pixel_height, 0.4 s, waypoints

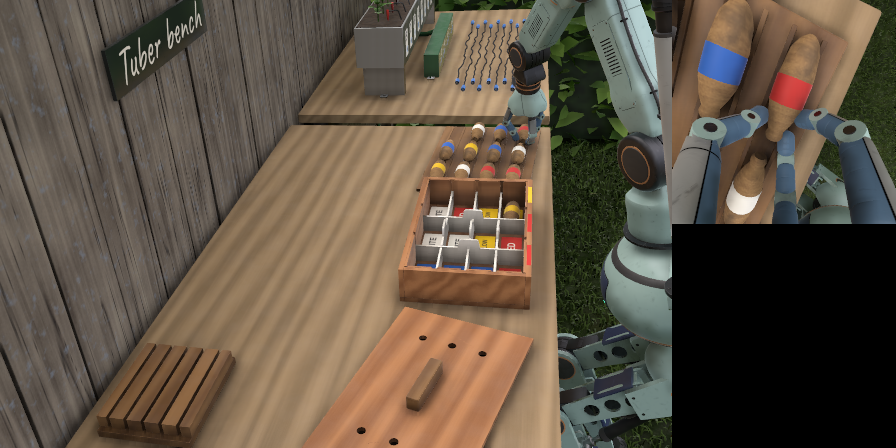R 424 812 1769, 6 97 23, 91 4 -41, 23, tips 0 -25 149, 16 11 148, -11 9 148. Base. Camera 846, -4 50 86, 100 9 0

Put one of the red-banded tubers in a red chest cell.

R519131069494499501485t500518493i494488495m506488495 B500500500
